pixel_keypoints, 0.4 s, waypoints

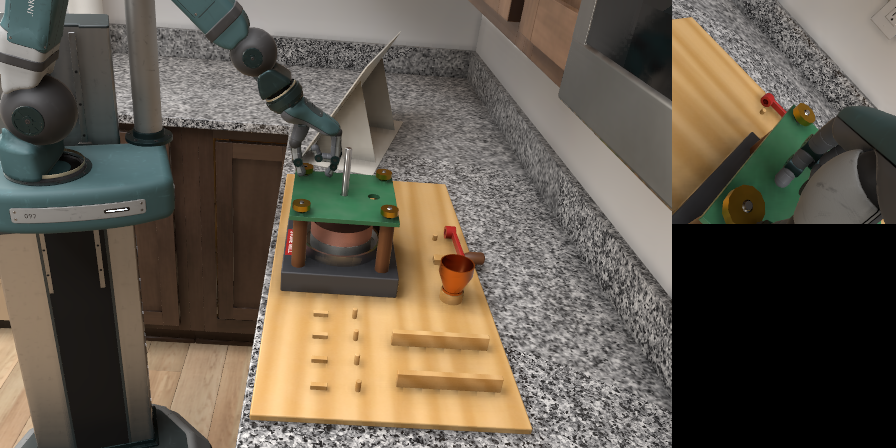R -36 -98 1133, -8 87 49, 99 4 10, 20, tips 14 22 124, 15 71 125, 6 43 74. Base. Camera 1556, 8 -87 -49

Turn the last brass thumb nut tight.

R471307534459400531477401533t502501500i500500500m500500500 B500500500
